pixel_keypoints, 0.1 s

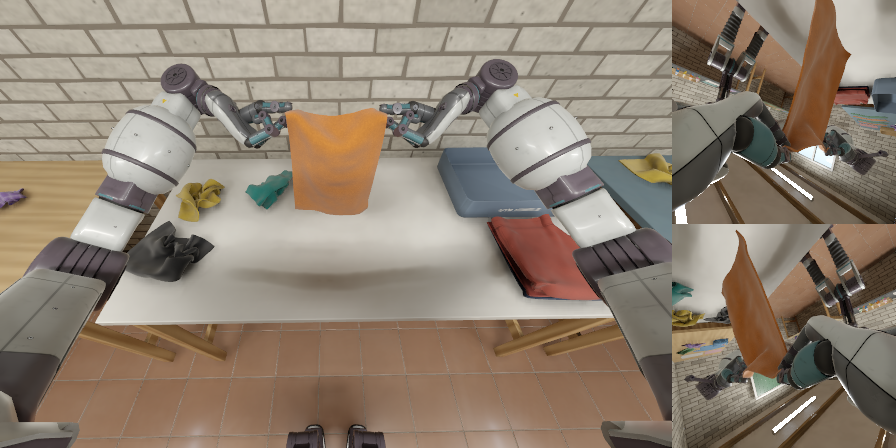R 111 -241 528, -96 -18 -22, -19 98 5, 0, tips 20 50 154, 25 68 156, 9 56 81. L -110 -241 527, 94 -18 -28, -19 -98 -2, 0, tips 19 -46 154, 25 -66 155, 9 -55 81. Base. Head 0 52. Camera 1482, 0 -62 -79

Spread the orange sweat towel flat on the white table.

R595361503550330504548342497t502511497i502490497m500500500 L405364502448331505450342497t503490497i502509498m500500500 E500500
